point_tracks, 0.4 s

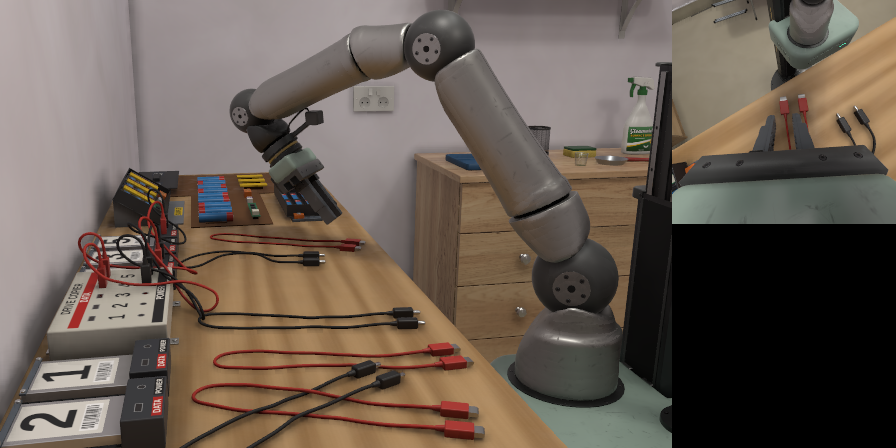R -9 -18 1199, 61 79 1, -30 24 -92, 24. Camera 335, 0 -97 -25
0: (287.5, 157.7, 1.199)
1: (333.8, 210.0, 1.220)
2: (326.0, 215.7, 1.179)

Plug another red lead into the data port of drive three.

0: (290.0, 163.1, 1.197)
1: (337.7, 214.0, 1.218)
2: (330.5, 219.8, 1.177)
